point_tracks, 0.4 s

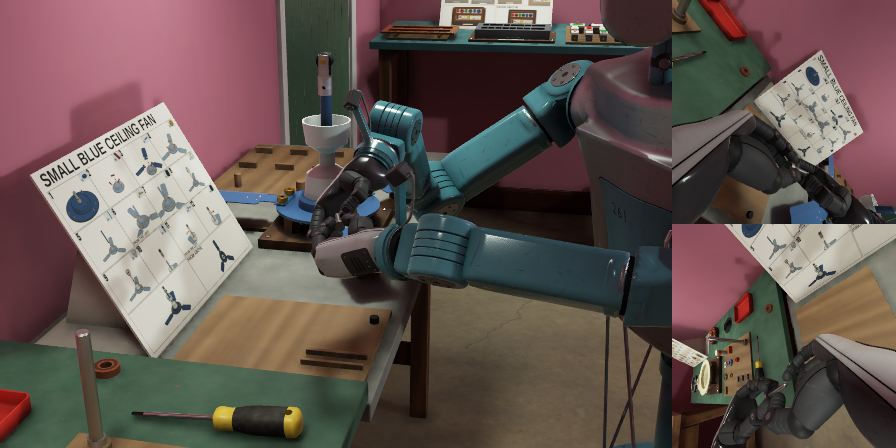R 3 -2 1163, -2 41 -91, -66 68 32, 12, tips 18 27 106, 18 63 108, 7 44 66. L 5 3 1139, -6 -34 94, 86 -50 -12, 6, tips 16 -35 124, 23 -55 125, 6 -55 125. Base. Camera 616, -2 -93 -36
0: (338.5, 187.6, 1.273)
1: (345.5, 213.5, 1.158)
2: (329.4, 230.0, 1.168)
3: (0.018, 0.027, 0.106)
4: (0.018, 0.063, 0.108)
5: (0.007, 0.044, 0.066)
10: (345.9, 261.5, 1.026)
11: (347.4, 220.7, 1.137)
12: (330.2, 230.7, 1.140)
13: (0.016, -0.035, 0.124)
14: (0.023, -0.055, 0.125)
15: (0.006, -0.055, 0.125)
base: (0.000, 0.000, 0.000)

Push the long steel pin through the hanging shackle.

0: (338.6, 183.7, 1.286)
1: (346.8, 208.8, 1.172)
2: (329.2, 226.9, 1.183)
3: (0.017, 0.026, 0.106)
4: (0.018, 0.068, 0.108)
5: (0.007, 0.044, 0.073)
10: (350.0, 265.9, 1.014)
11: (349.2, 225.4, 1.126)
12: (335.7, 233.3, 1.128)
13: (0.016, -0.044, 0.122)
14: (0.022, -0.051, 0.123)
15: (0.006, -0.050, 0.123)
